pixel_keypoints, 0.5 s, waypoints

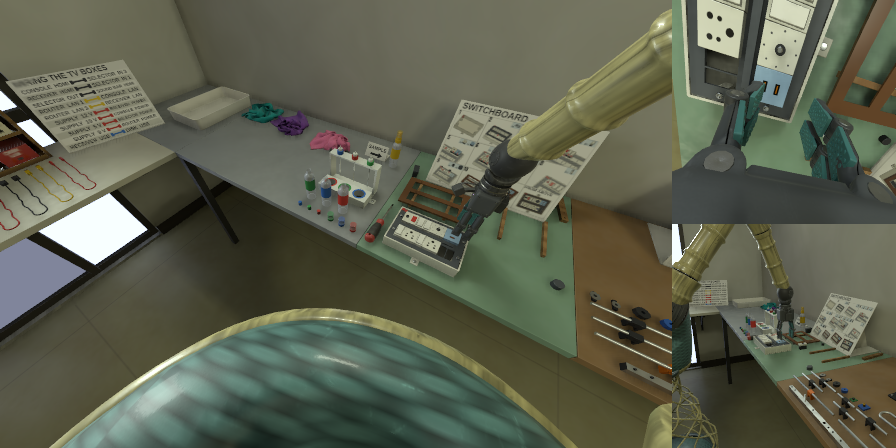R 384 4 667, -1 63 77, 54 -65 54, 56. Base. Camera 602, 0 -63 -77

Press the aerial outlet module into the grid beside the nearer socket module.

R672442553646498547651475544
